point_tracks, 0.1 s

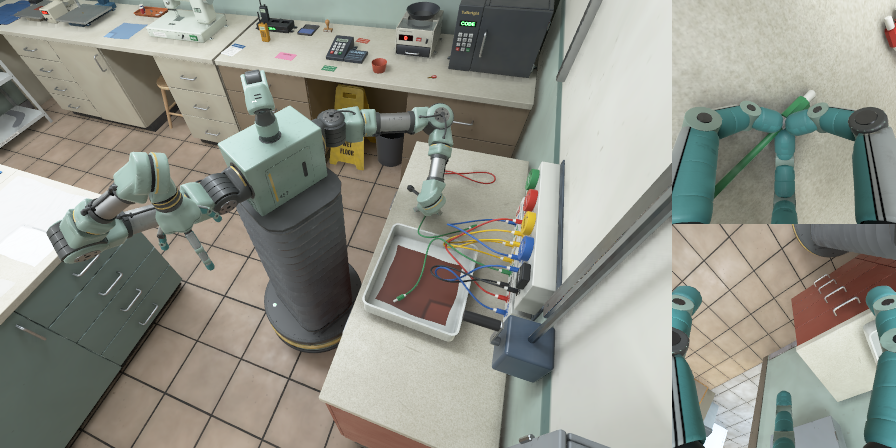R -341 45 873, 8 60 79, 99 -11 -2, 142, tips 0 -82 147, 71 41 147, -71 41 147. L 372 -74 1432, 21 4 98, 16 -99 1, 5, tips 0 10 130, 10 -4 133, -10 -5 133. Base. Camera 1132, -8 -60 -79
0: (174.8, 210.4, 0.778)
1: (163.9, 244.9, 0.874)
2: (228.9, 237.6, 0.871)
3: (0.000, -0.082, 0.147)
4: (0.071, 0.041, 0.147)
5: (-0.071, 0.041, 0.147)
10: (428.7, 201.8, 1.315)
11: (427.7, 201.7, 1.433)
12: (426.7, 207.8, 1.432)
13: (0.000, 0.010, 0.130)
14: (0.010, -0.004, 0.133)
15: (-0.010, -0.005, 0.133)
base: (0.000, 0.000, 0.000)

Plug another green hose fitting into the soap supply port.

0: (175.0, 210.0, 0.778)
1: (164.1, 244.6, 0.875)
2: (229.0, 237.3, 0.871)
10: (429.0, 201.7, 1.297)
11: (428.6, 197.7, 1.411)
12: (427.7, 202.7, 1.414)
13: (0.000, 0.008, 0.129)
14: (0.003, -0.002, 0.127)
15: (-0.002, -0.001, 0.127)
